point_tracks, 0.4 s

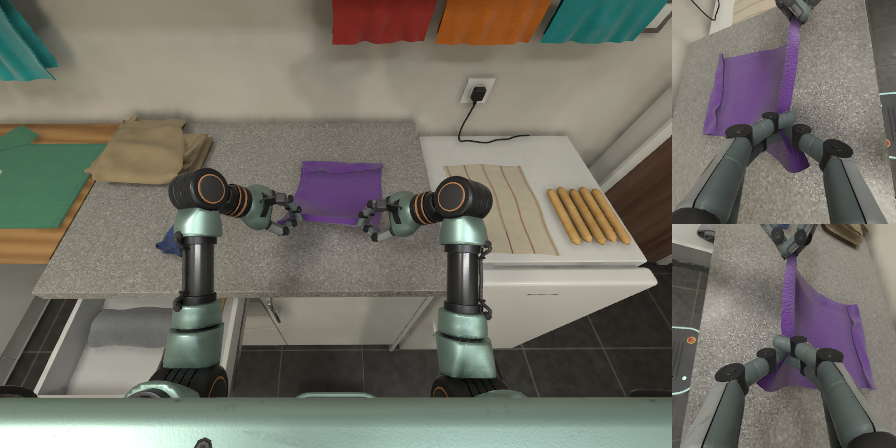R 65 -3 676, -61 16 77, 0 -98 20, 0, tips 0 -5 145, 12 -4 144, -12 7 146. L -93 -16 683, 56 16 81, 0 98 -19, 0, tips 0 5 145, 12 5 143, -12 -8 146. Base. Head 0 56. Camera 829, 0 -56 -83
0: (406.5, 211.8, 0.583)
1: (364.0, 226.2, 0.674)
2: (363.8, 217.4, 0.678)
3: (0.000, -0.005, 0.145)
4: (0.012, -0.004, 0.144)
5: (-0.012, 0.007, 0.146)
10: (252.7, 205.0, 0.585)
11: (294.0, 220.4, 0.681)
12: (294.2, 211.8, 0.685)
13: (0.000, 0.005, 0.145)
14: (0.012, 0.005, 0.143)
15: (-0.012, -0.008, 0.146)
base: (0.000, 0.000, 0.000)
head: (0.000, 0.980)

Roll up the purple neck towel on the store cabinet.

0: (411.0, 208.2, 0.556)
1: (365.4, 221.4, 0.647)
2: (365.2, 212.0, 0.650)
3: (0.000, 0.023, 0.126)
4: (0.012, -0.019, 0.133)
5: (-0.012, -0.018, 0.133)
10: (247.5, 203.2, 0.557)
11: (292.3, 216.6, 0.653)
12: (292.5, 207.5, 0.655)
13: (0.000, -0.009, 0.137)
14: (0.012, 0.008, 0.141)
15: (-0.012, 0.005, 0.141)
